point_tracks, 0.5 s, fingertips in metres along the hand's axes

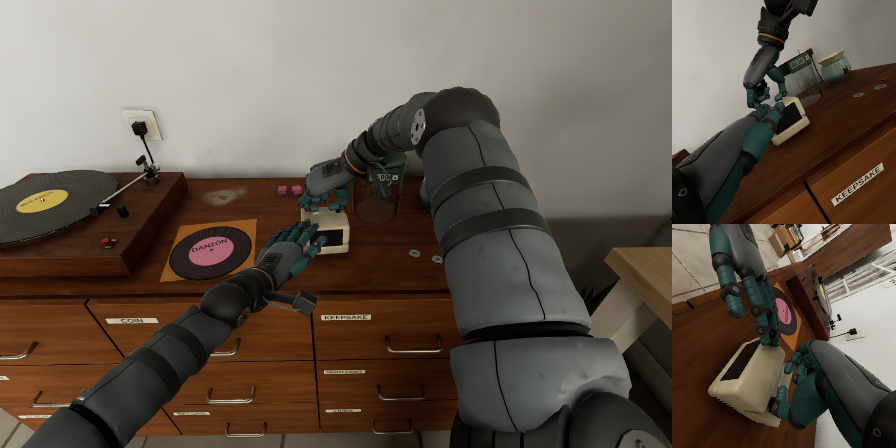R -27 -30 706, -5 55 83, -99 5 -10, 9, tips 17 30 105, 17 66 108, 6 43 74, -10 40 66, -22 39 60. L -58 100 625, 30 44 85, -14 90 -41, 30, tips 55 -104 74, 26 -143 97, 4 -154 101, -18 -145 97, -40 -123 85. Camera 1203, 0 -79 -61
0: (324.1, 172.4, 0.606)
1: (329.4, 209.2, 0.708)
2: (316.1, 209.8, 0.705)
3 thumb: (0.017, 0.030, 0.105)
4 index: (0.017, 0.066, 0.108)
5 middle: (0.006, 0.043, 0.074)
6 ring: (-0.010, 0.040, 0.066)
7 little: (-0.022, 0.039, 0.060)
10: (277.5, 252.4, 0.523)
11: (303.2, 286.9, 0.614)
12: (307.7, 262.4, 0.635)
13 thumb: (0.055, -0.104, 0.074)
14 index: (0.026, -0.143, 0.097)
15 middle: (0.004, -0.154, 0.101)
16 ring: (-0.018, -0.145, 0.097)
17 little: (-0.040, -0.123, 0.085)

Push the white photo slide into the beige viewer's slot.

0: (323.9, 161.1, 0.586)
1: (337.1, 200.7, 0.689)
2: (307.7, 201.9, 0.683)
3 thumb: (0.015, 0.006, 0.112)
4 index: (0.014, 0.083, 0.112)
5 middle: (0.006, 0.043, 0.073)
7 little: (-0.021, 0.039, 0.060)
10: (277.6, 253.5, 0.526)
11: (303.5, 285.2, 0.619)
12: (306.6, 268.2, 0.634)
13 thumb: (0.056, -0.104, 0.074)
15 middle: (0.003, -0.140, 0.115)
16 ring: (-0.017, -0.144, 0.098)
17 little: (-0.040, -0.124, 0.085)
